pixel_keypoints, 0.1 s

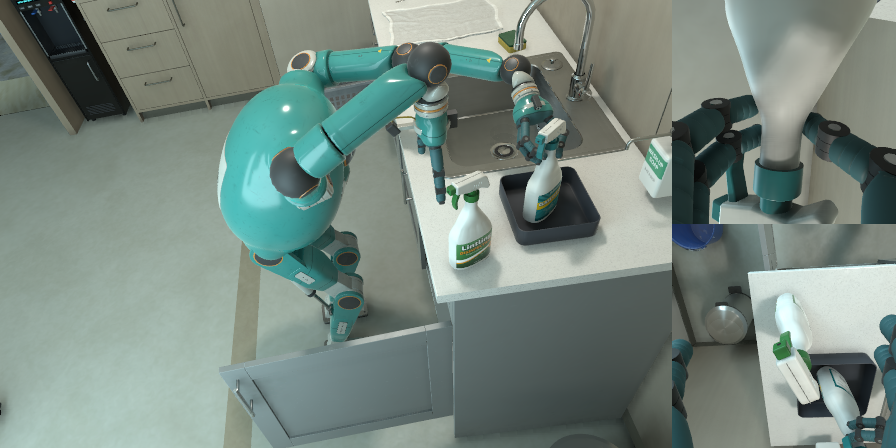R 193 -106 1024, 17 67 73, -6 -73 68, 126, tips 0 -75 146, 12 74 147, -12 74 147. L 484 -159 1175, 21 92 -34, 98 -21 2, 24, tips 0 20 145, 12 -24 146, -12 -18 146. Camera 1933, -17 -67 -73

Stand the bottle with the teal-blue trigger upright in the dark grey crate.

R594345500 L692330503716394503703398503t500477490i500518494m500518493
